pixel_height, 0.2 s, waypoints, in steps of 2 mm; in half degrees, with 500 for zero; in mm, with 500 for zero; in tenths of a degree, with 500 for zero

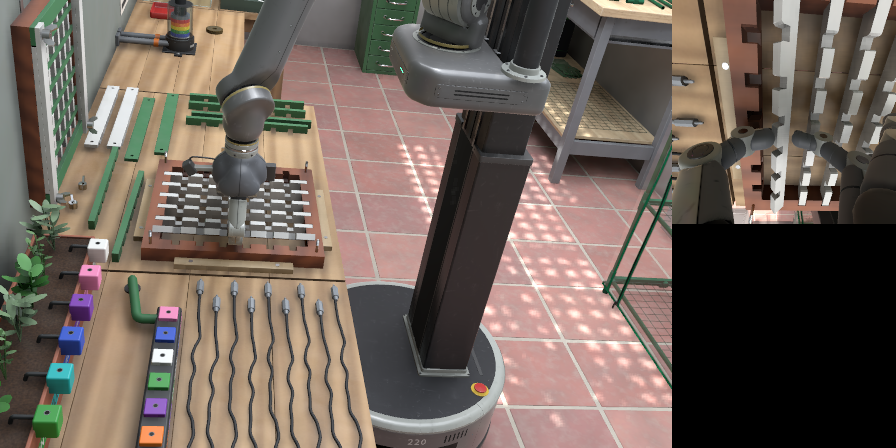R -90 785 1164, 0 100 2, -11 -2 99, 20, tips 0 -23 158, 30 124 157, 0 20 160, -30 123 159. Base. Camera 1600, 7 54 84, 99 -13 0

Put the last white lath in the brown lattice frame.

R234227409500500500499t500501500i500500500m500501500r500502498 B500500500
